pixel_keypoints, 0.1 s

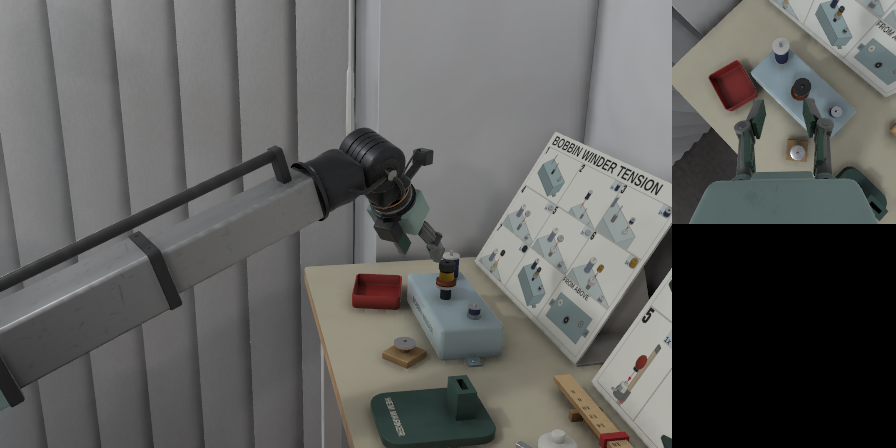R 133 38 1187, 37 55 75, 82 19 -54, 49. Base. Camera 576, 0 -94 -33

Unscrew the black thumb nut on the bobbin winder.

R569454509568528500604540503
